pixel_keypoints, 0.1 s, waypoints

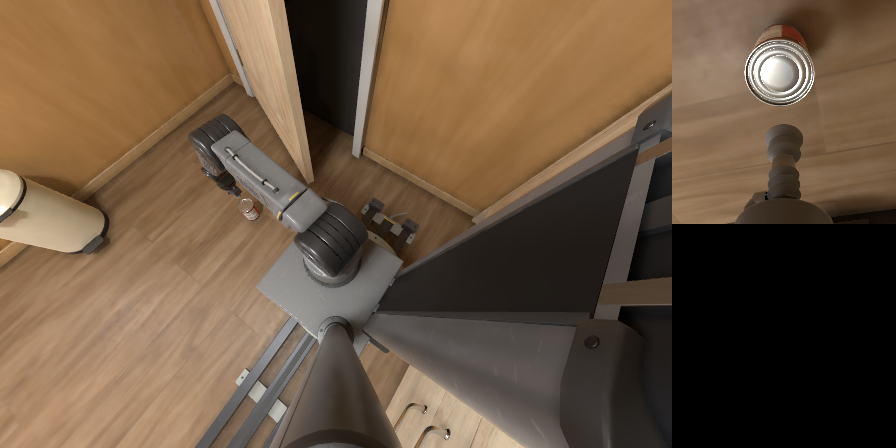R -434 -125 995, 1 37 93, 58 -76 29, 40. Base. Camera 1090, 0 -36 -93

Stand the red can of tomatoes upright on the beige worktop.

R392441537399468533408454533
